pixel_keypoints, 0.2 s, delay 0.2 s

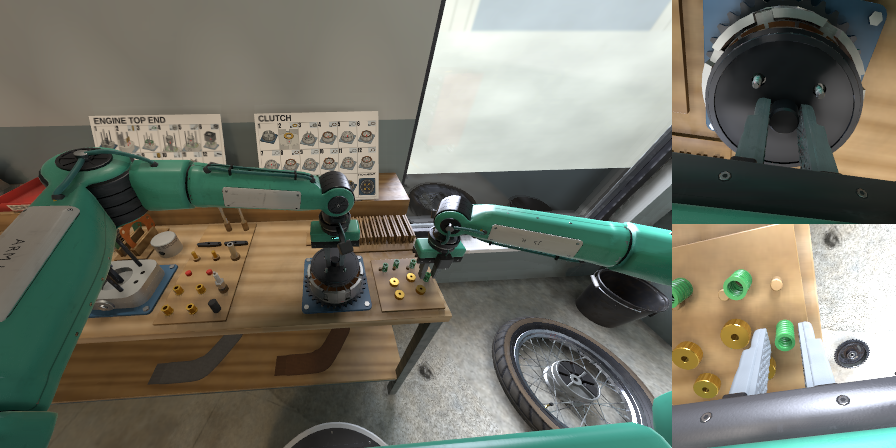R 259 139 631, 0 76 65, 100 -3 3, 25. L -3 96 588, 0 75 66, -100 4 -4, 23. Base. Camera 547, 0 -76 -65

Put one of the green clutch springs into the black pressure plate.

R603528500585573500595572499 L498512526492561523504560523 B500500500
